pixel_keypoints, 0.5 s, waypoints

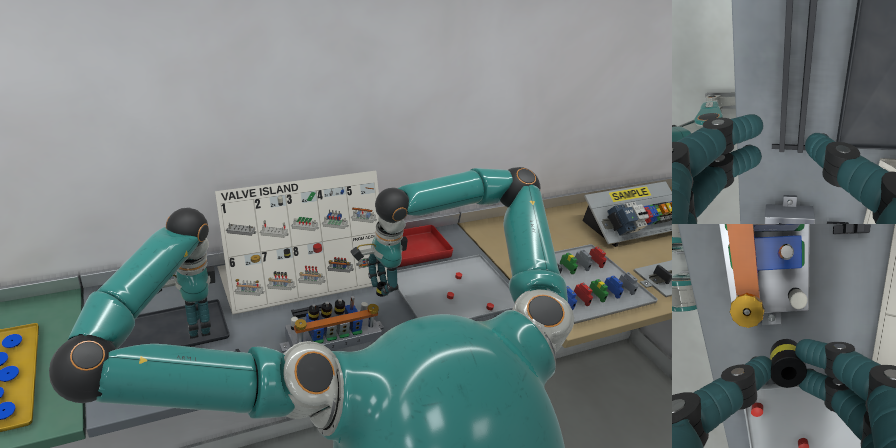R 108 142 1312, -4 77 63, -36 -60 72, 15, tips 0 -16 146, 12 16 146, -12 17 147. L -280 199 1136, -7 82 57, -35 -55 76, 28, tips 0 23 145, 12 -22 147, -12 -23 147. Base. Camera 982, 7 -82 -57

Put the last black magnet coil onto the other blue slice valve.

R520533478519596483516587475t500509497i500493497m500489496 L356577500359632502363660498t500499500i500500500m500500500 B500500500
